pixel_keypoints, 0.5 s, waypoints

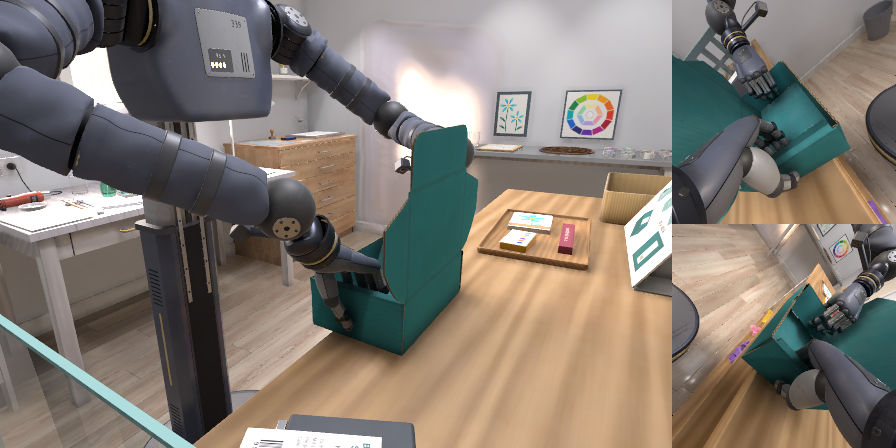R 21 144 610, 19 96 19, 53 -26 80, 3, tips 17 42 122, 22 60 124, 4 60 126, -13 60 121, -28 59 109. L 160 75 765, 3 97 25, 57 -22 79, 42, tips 16 -19 124, 21 -77 125, 4 -77 125, -12 -74 121, -27 -76 109. Base. Camera 1195, -2 -96 -29

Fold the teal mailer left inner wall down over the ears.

R499536504510656508517647501t504532482i499483493m501488494r500498499l501498500 L583475520594563497586573524t500484497i499511498m500508499r500504500l500505500
